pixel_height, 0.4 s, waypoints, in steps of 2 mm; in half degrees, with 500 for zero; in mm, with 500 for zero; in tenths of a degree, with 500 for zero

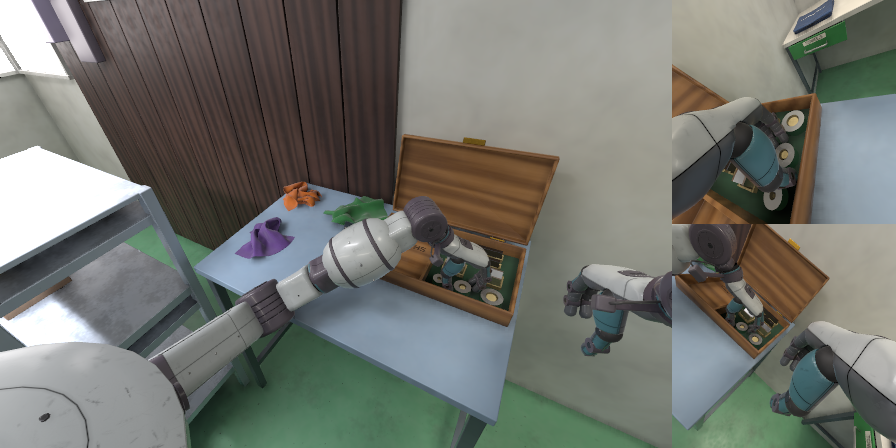R 388 499 316, 0 100 0, 28 0 96, 55, tips 21 20 153, 30 95 154, 5 96 154. L 288 667 559, 1 100 0, -100 1 -6, 49, tips 22 -23 153, 30 -93 155, 6 -92 154. Base. Camera 1554, -5 61 79, 100 8 0

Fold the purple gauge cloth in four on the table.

R582325527500500500499t500500500i500500500m500500500 L462284445499500499501t500500500i499501500m500499500 B500500500
